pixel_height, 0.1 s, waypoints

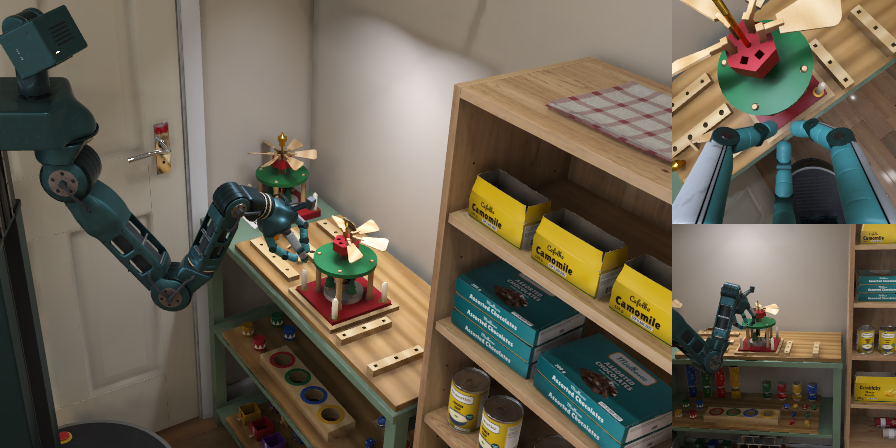R -43 1023 1649, 48 87 10, -49 36 -79, 19, tips 0 -18 152, 15 9 152, -15 9 152. Base. Camera 1193, 2 50 87, 100 -4 0

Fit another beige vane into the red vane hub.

R299253169499500499501t500500500i500500500m500500500 B488500539
